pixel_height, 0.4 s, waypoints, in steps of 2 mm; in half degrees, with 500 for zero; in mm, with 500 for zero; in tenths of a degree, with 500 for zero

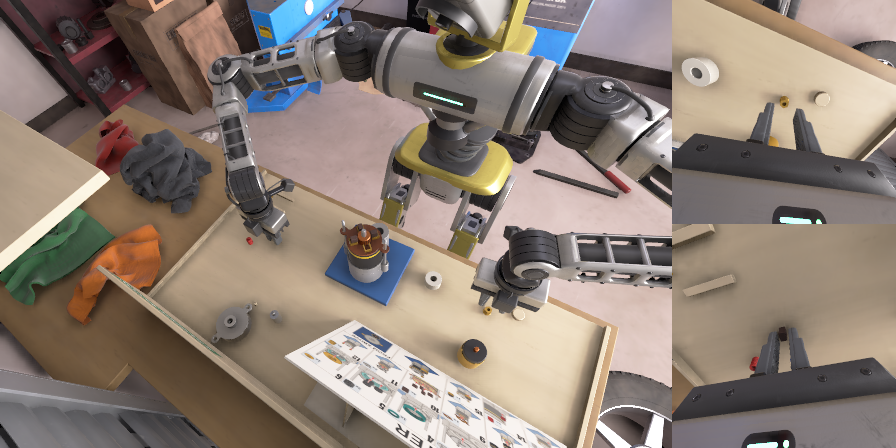R -236 713 437, 0 100 0, 82 0 -57, 15. L 240 681 235, 0 100 0, 90 0 -43, 28. Base. Camera 1586, -9 83 54, 99 11 0

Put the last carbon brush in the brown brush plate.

R273237436500500500485 B500500500
